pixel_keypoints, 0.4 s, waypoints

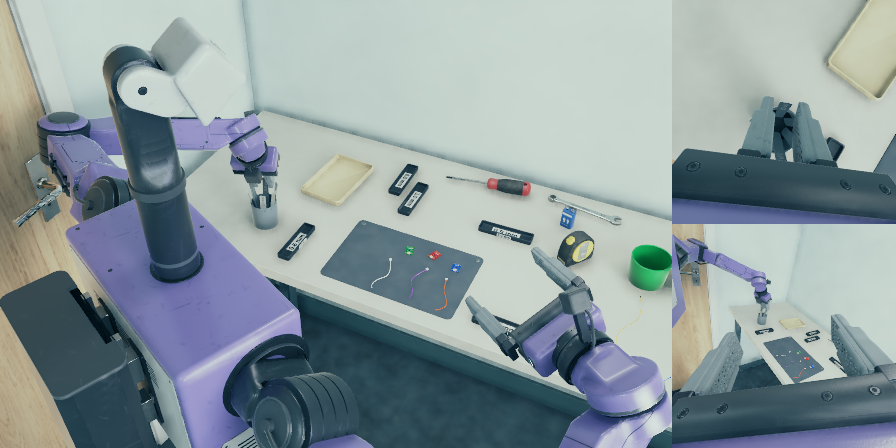R 219 76 939, -43 -52 74, 81 -59 6, 94. L -163 -99 1665, 9 37 93, 99 6 -12, 23. Base. Camera 1104, -3 -76 -65

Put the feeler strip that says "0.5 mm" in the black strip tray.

R733677500 L418402510437438509419436509 B500500500
